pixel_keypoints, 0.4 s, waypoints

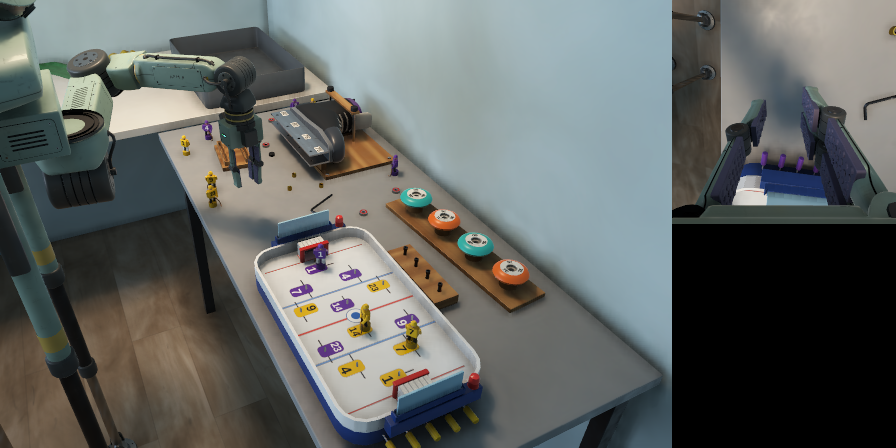R -211 -112 1376, 0 81 58, 81 -35 48, 34. Base. Camera 1608, 0 -81 -59

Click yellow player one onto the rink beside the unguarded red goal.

R378332580375402576393392577 B500500500
